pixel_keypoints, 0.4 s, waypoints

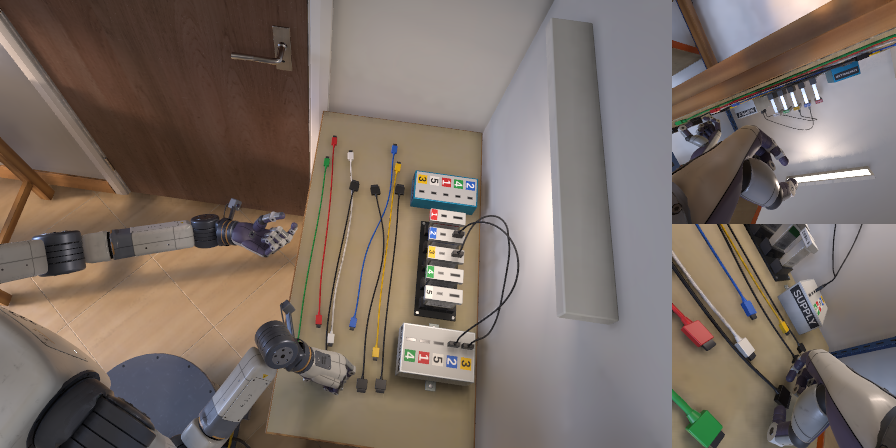R -19 352 1153, -3 67 74, 100 -1 5, 22, tips 17 21 106, 17 73 107, 6 44 74, -10 40 66, -22 39 60. L -113 -5 1161, 64 -39 -66, -72 -61 -33, 10, tips 15 -29 124, 15 -65 125, 7 -44 74, -10 -40 66, -22 -39 60. Base. Camera 2000, 4 -40 -91

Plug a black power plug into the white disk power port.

R492693509480732508502731508t500500500i500500500m500500500r500500499l501500500 L422524500t500500500i500500500m500500500r500501499l501500499 B500500500
